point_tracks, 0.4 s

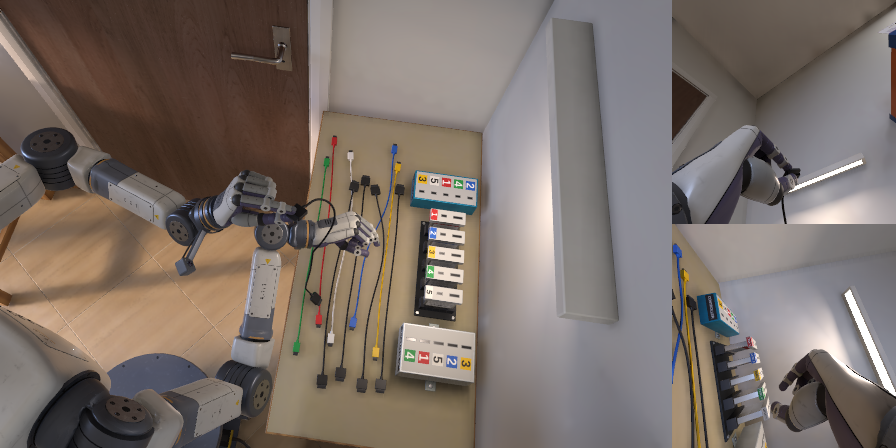R 74 50 1120, 71 57 43, 69 -68 -25, 8, tips 15 30 124, 15 63 125, 7 43 74, -10 40 66, -22 39 60. L -78 -21 827, 99 13 -10, 1 54 84, 0, tips 18 -35 124, 17 -52 126, 7 -45 63, -10 -43 56, -22 -42 51. Base. Camera 2000, 4 -40 -91
0: (329.8, 214.6, 1.069)
1: (364.2, 250.2, 1.124)
2: (373.2, 241.7, 1.117)
3: (0.015, 0.030, 0.124)
4: (0.015, 0.063, 0.125)
5: (0.007, 0.043, 0.074)
6: (-0.010, 0.040, 0.066)
7: (-0.022, 0.039, 0.060)
10: (215.6, 200.3, 0.839)
11: (287.5, 213.2, 0.836)
12: (286.4, 206.4, 0.819)
13: (0.018, -0.035, 0.124)
14: (0.017, -0.052, 0.126)
15: (0.007, -0.045, 0.063)
16: (-0.010, -0.043, 0.056)
17: (-0.022, -0.042, 0.051)
base: (0.000, 0.000, 0.000)

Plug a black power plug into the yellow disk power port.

0: (332.6, 212.7, 1.093)
1: (365.4, 248.3, 1.148)
2: (374.4, 240.2, 1.141)
4: (0.016, 0.063, 0.125)
5: (0.006, 0.044, 0.074)
7: (-0.021, 0.039, 0.060)
10: (217.2, 218.7, 0.814)
11: (290.4, 232.3, 0.800)
12: (289.0, 223.5, 0.786)
13: (0.019, -0.056, 0.116)
14: (0.020, -0.031, 0.116)
17: (-0.021, -0.042, 0.051)
